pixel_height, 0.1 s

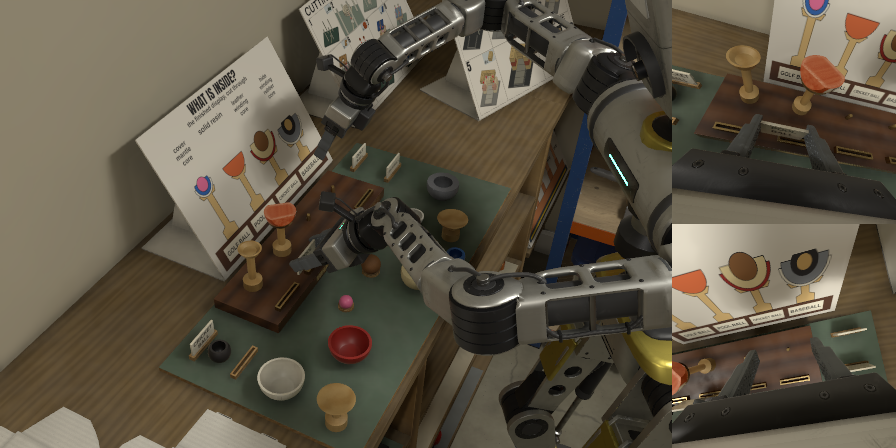R -10 839 1223, -35 92 18, 46 0 89, 72. L -49 907 981, -68 64 35, 46 0 89, 59. Base. Camera 992, 0 65 76, 100 0 0

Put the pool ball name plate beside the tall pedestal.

R342131142496500490500 L314245080500500500494
